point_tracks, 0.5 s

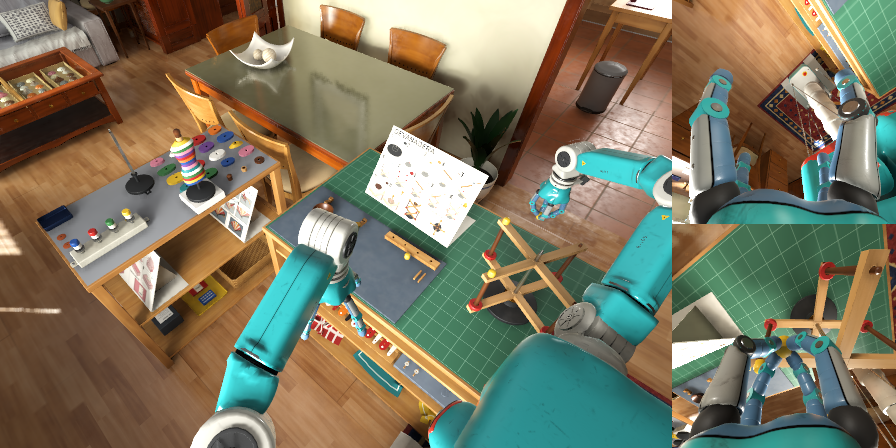R 608 -31 1108, 2 65 76, -44 69 -57, 12, tips 0 -13 122, 13 0 122, 0 12 123, -12 0 123. L -7 157 712, 2 65 76, 67 -57 47, 126, tips 0 73 123, 73 0 123, 0 -73 123, -73 0 123. Base. Camera 1133, -2 -65 -76
0: (558.7, 182.7, 1.017)
1: (541.9, 208.8, 1.118)
2: (540.5, 216.0, 1.099)
3: (0.000, -0.013, 0.122)
4: (0.013, 0.000, 0.122)
5: (0.000, 0.012, 0.123)
6: (-0.012, 0.000, 0.123)
10: (329.5, 270.6, 0.620)
11: (356.1, 280.9, 0.746)
12: (304.0, 333.2, 0.677)
13: (0.000, 0.073, 0.123)
14: (0.073, 0.000, 0.123)
15: (0.000, -0.073, 0.123)
16: (-0.073, 0.000, 0.123)
base: (0.000, 0.000, 0.000)

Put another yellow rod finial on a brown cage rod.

0: (559.1, 182.9, 1.017)
1: (541.9, 210.2, 1.114)
2: (541.1, 214.8, 1.102)
3: (0.000, 0.007, 0.110)
4: (-0.016, 0.000, 0.101)
5: (0.000, -0.017, 0.100)
6: (0.018, 0.000, 0.100)
10: (330.1, 270.8, 0.620)
11: (356.6, 281.1, 0.746)
12: (304.5, 333.4, 0.676)
base: (-0.112, 0.000, -0.002)
